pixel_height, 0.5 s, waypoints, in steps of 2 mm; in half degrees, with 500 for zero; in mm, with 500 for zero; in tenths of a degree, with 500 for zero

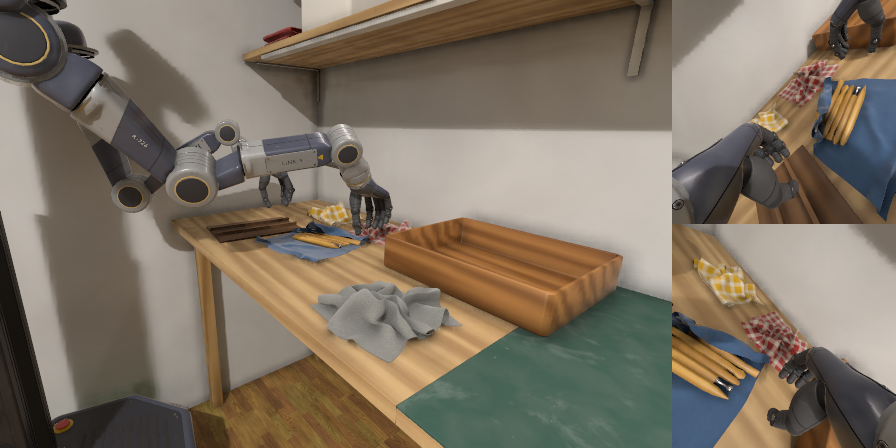R 73 241 856, 3 100 5, 57 -5 82, 45, tips 15 17 125, 21 76 126, 3 77 126, -13 77 122, -27 79 109. L -172 221 1036, 5 100 1, -93 5 -36, 34, tips 15 -22 125, 21 -72 126, 4 -71 125, -13 -72 122, -27 -74 109. Base. Camera 1070, 0 27 96, 100 -1 0

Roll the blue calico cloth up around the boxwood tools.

R356224414500500500544t500477500i500522500m501522500r500522500l499520496 L276201425500499500501t500500500i500500500m500500500r501500500l500500500
